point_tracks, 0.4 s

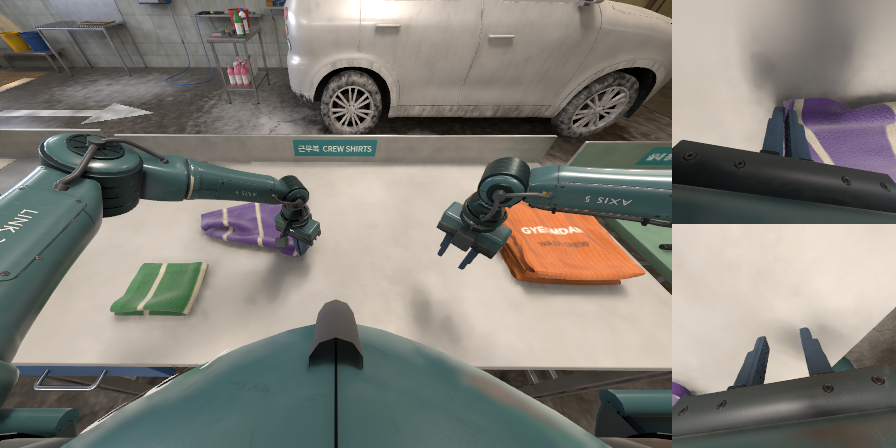R 261 73 521, 0 66 75, 71 53 -46, 39. L -99 70 670, -1 67 75, -88 -36 31, 4. Base. Head 0 48. Camera 1392, 0 -67 -74
0: (476.7, 219.4, 0.431)
1: (440.0, 248.1, 0.535)
2: (465.0, 263.7, 0.507)
10: (295.5, 219.1, 0.581)
11: (296.9, 245.8, 0.674)
12: (304.0, 249.2, 0.666)
base: (0.000, 0.000, 0.000)
head: (0.000, 0.837)

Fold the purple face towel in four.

10: (303.1, 233.6, 0.549)
11: (304.2, 260.0, 0.642)
12: (310.3, 263.0, 0.636)
head: (-0.003, 0.836)
